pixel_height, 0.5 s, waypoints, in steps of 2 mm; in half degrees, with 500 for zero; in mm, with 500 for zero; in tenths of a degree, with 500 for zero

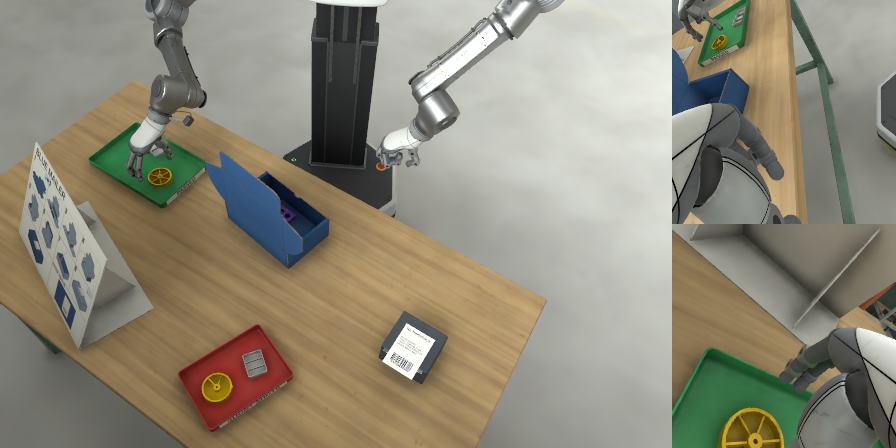R -475 1188 1059, 0 100 0, -72 0 -69, 89, tips 10 -2 134, 25 103 136, 7 104 135, -11 44 71. L 215 1103 1011, 18 98 -3, 97 -18 -17, 21, tips 15 -25 122, 17 -77 123, 7 -47 80, -11 -44 71. Base. Camera 2052, 3 81 59, 100 -4 0

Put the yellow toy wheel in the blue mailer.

R158175409499501501499t500501500i500499500m500500500r500500500 L398164474t500501500i500500500m500501499r500500500 B500500500
